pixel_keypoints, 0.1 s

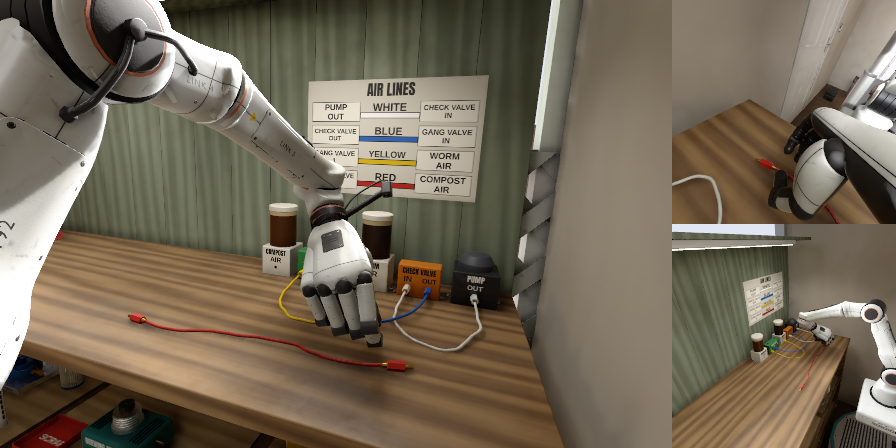R 64 177 562, 33 93 15, -7 18 -98, 18, tips 24 39 154, 24 94 157, 9 62 106, -14 57 94, -30 56 84. Base. Camera 329, 4 -98 -19

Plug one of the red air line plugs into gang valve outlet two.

R524580494548676489549692497t500500500i500500500m500500499r500500500l500500500 B500500500
